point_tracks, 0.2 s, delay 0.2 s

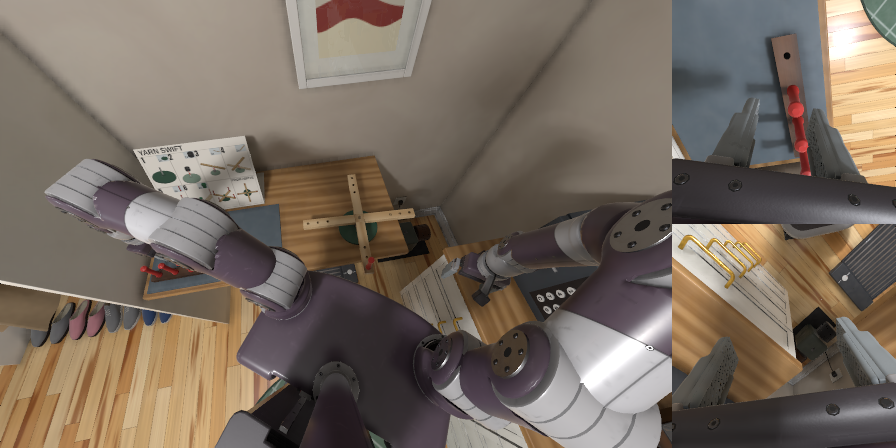R 360 160 632, -1 47 88, -91 -37 19, 94. L -543 89 743, 7 47 88, -19 87 -45, 47. Base. Camera 879, -1 -47 -88
0: (488.9, 266.7, 0.526)
1: (483.8, 288.2, 0.621)
2: (442.6, 271.3, 0.643)
10: (141.6, 234.5, 0.638)
11: (166.2, 259.4, 0.728)
12: (176.6, 240.7, 0.758)
base: (0.000, 0.000, 0.000)

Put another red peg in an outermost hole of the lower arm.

0: (488.8, 266.7, 0.526)
1: (483.8, 288.2, 0.621)
2: (442.6, 271.3, 0.643)
10: (141.7, 244.4, 0.665)
11: (165.3, 267.4, 0.755)
12: (175.4, 249.1, 0.786)
base: (0.000, 0.000, -0.001)
